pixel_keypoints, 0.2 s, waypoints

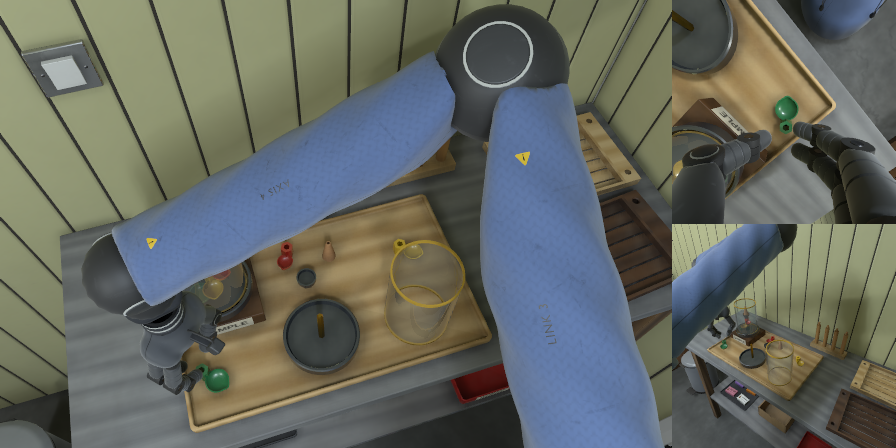R -229 218 924, 3 53 85, -48 75 -45, 26, tips 0 -28 176, 15 21 177, -15 21 177. Base. Camera 982, -1 -53 -85

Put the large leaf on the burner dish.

R344658512367685508357710515t500513496i500492497m500492497 B500500500
